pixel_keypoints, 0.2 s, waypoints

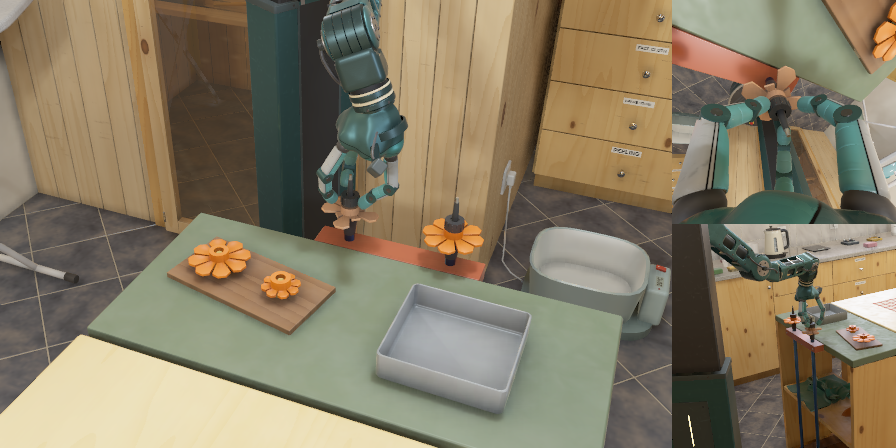R 18 -49 1150, -27 71 65, -85 -49 18, 38, tips 0 -28 152, 23 13 153, -24 14 152. Base. Camera 1576, 1 -82 -57

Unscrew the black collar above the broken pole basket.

R513363485512470489509429509t500500500i499500500m499501500 B500500500
